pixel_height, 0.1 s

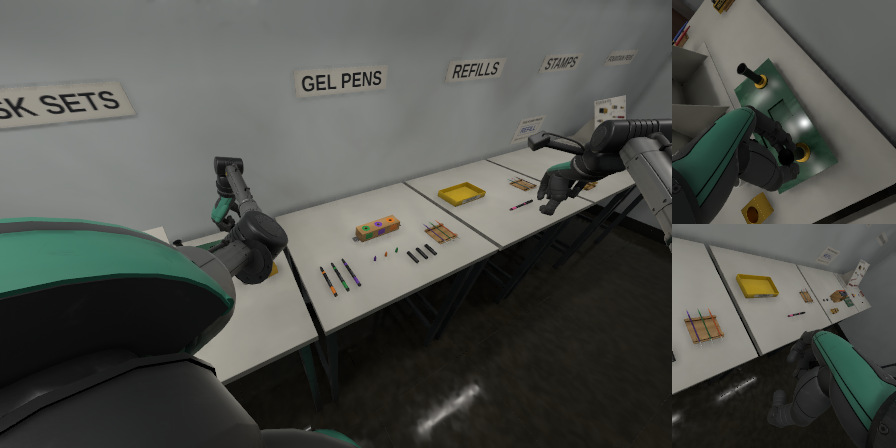R 486 314 446, 0 100 -1, 50 1 87, 26, tips 16 19 107, 16 76 108, 6 43 75, -10 40 66, -22 39 60. L -344 483 594, 30 94 13, 87 -33 38, 16, tips 16 -26 125, 24 -54 125, 6 -59 126, -10 -40 60, -21 -39 55. Base. Head 35 38. Camera 581, -1 63 78, 100 2 0

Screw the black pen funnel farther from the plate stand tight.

R539205267500500500501t500500500i500500500m500500500r500500500l500500500 L238225097500550500485t498491498i499503499m500506498r500500499l500500498 E500500
